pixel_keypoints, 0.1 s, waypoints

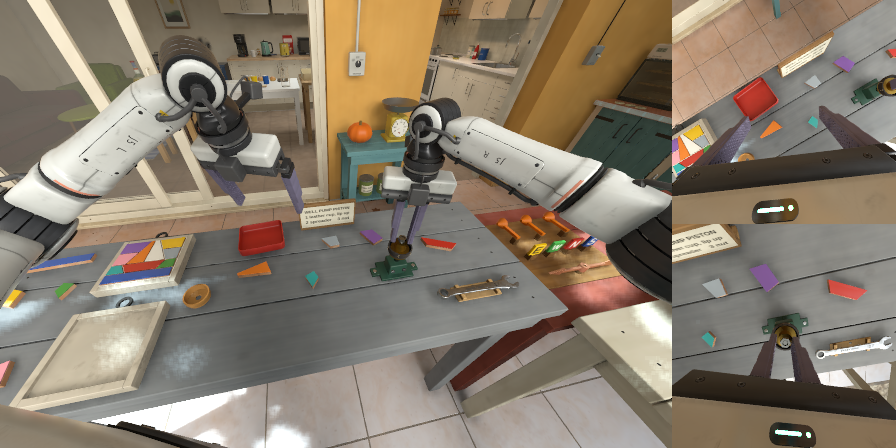R 156 29 531, 0 75 66, 99 11 -12, 27. L -146 -47 485, 7 48 88, 98 14 -16, 128. Base. Head 13 42. Camera 506, 0 -75 -67

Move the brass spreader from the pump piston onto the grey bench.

R576454499557508522571526476 L409407500465473500401460500 B500500500 E496499
